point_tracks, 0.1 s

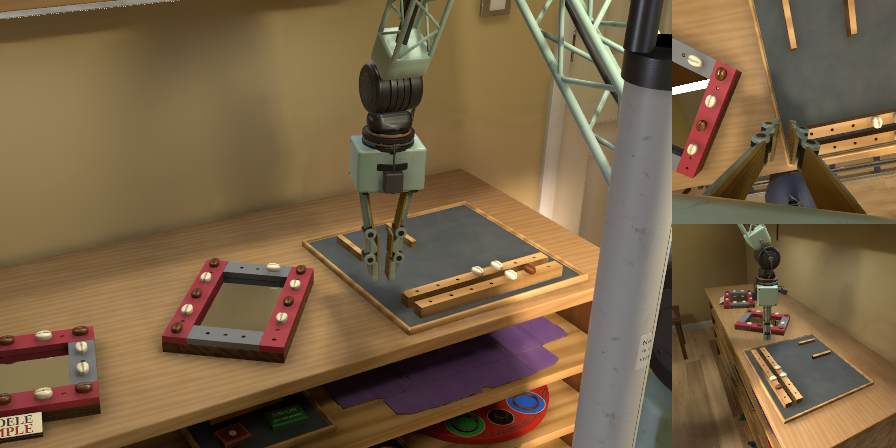R 84 76 1747, -2 90 43, 99 -5 16, 17. Camera 1681, 1 -90 -43
0: (384.0, 204.7, 1.696)
1: (371.3, 265.6, 1.744)
2: (391.1, 264.4, 1.750)

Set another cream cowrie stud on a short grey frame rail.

0: (411.5, 201.0, 1.711)
1: (397.2, 262.2, 1.757)
2: (420.3, 259.5, 1.768)
